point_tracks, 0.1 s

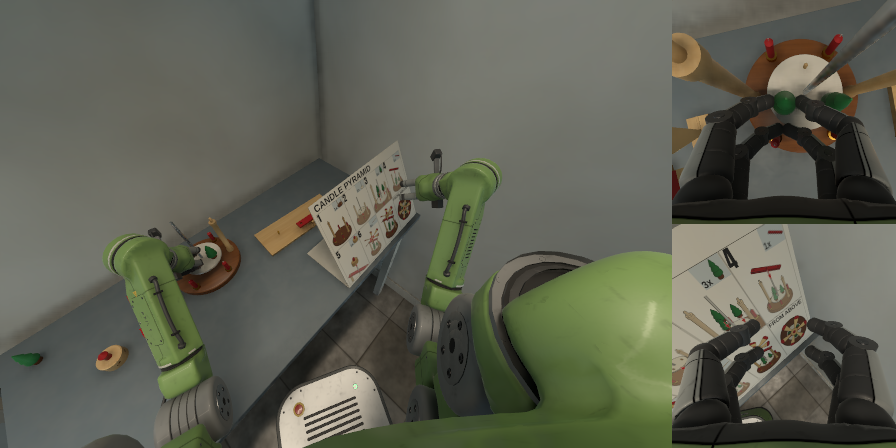R 241 -105 681, -9 -10 99, 99 -11 8, 51, tips 18 -34 147, 18 34 147, -18 34 147, -18 -34 147. L -436 120 656, -26 23 94, 84 -42 34, 21, tips 19 19 146, 18 -18 146, -18 -7 144, -18 6 144. Base. Camera 676, 0 -63 -78
0: (435.6, 185.9, 0.562)
1: (403.0, 189.6, 0.678)
2: (425.6, 187.3, 0.684)
3: (0.018, -0.034, 0.147)
4: (0.018, 0.034, 0.147)
5: (-0.018, 0.034, 0.147)
6: (-0.018, -0.034, 0.147)
10: (168.0, 260.9, 0.543)
11: (193.2, 260.6, 0.662)
12: (178.4, 267.3, 0.649)
13: (0.019, 0.019, 0.146)
14: (0.018, -0.018, 0.146)
15: (-0.018, -0.007, 0.144)
16: (-0.018, 0.006, 0.144)
base: (0.000, 0.000, 0.000)

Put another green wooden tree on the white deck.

0: (435.6, 185.9, 0.562)
1: (402.9, 189.6, 0.678)
2: (425.6, 187.3, 0.684)
10: (168.7, 261.0, 0.545)
11: (191.0, 262.3, 0.662)
12: (181.6, 266.5, 0.653)
13: (0.019, 0.011, 0.144)
14: (0.018, -0.008, 0.142)
15: (-0.018, -0.002, 0.142)
16: (-0.018, 0.001, 0.142)
